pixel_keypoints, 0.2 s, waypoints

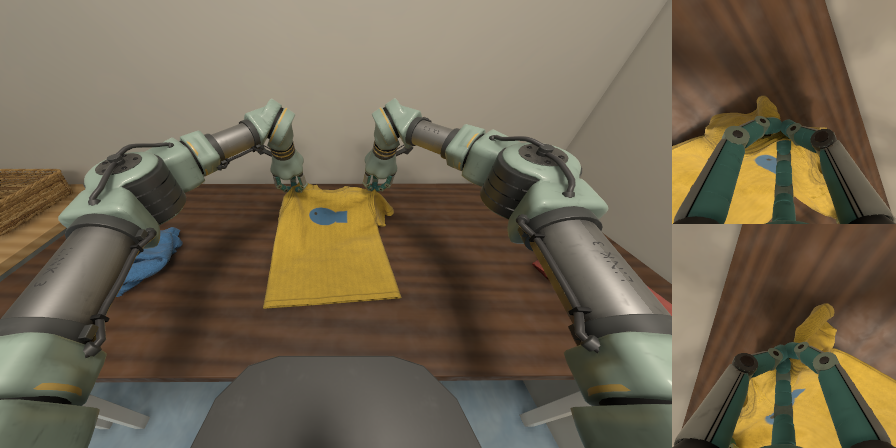R 123 -120 708, 0 44 90, -1 90 -44, 0, tips 0 -2 146, 6 5 148, -8 3 148. L -133 -118 704, 0 43 90, 0 -90 43, 3, tips 0 4 148, 10 -6 147, -12 -7 147. Base. Head 0 40. Camera 1297, 0 -76 -65

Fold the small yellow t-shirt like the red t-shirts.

R545403499536427516539457482t500531474i461477458m540478458 L449403499458430512456455487t500466473i463522463m537522465 B500500500
